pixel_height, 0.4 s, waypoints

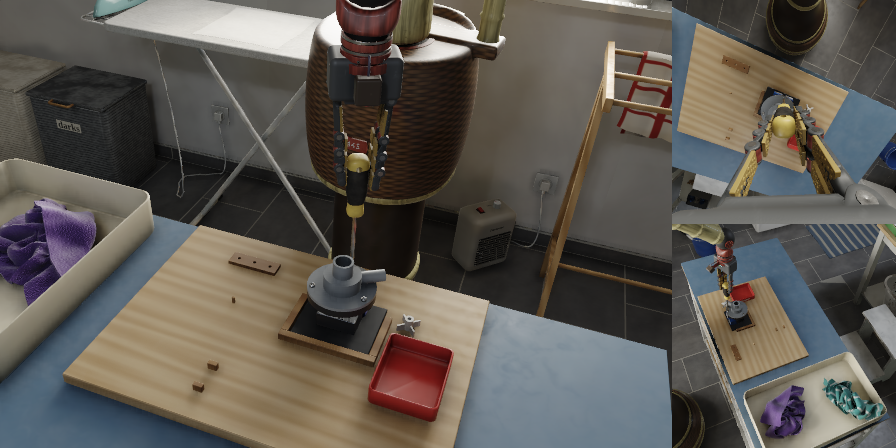R 51 472 781, 1 100 5, 100 -2 9, 31. Camera 759, 2 59 81, 100 -4 0

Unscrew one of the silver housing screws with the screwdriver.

R362170284499388501469
